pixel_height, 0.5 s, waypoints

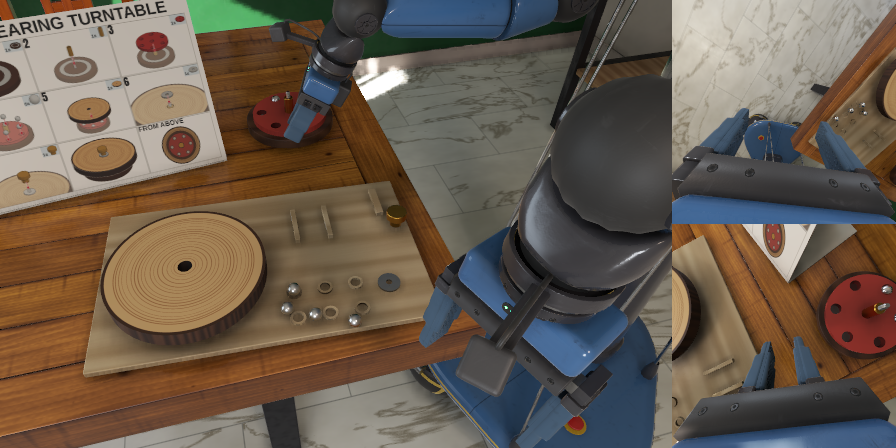R -71 483 720, -46 89 5, 9 -1 100, 29. L 114 373 203, -13 99 2, -62 -10 78, 94. Base. Camera 584, -1 70 71, 100 1 0

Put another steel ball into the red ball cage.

R326210088499443503500 L483375211
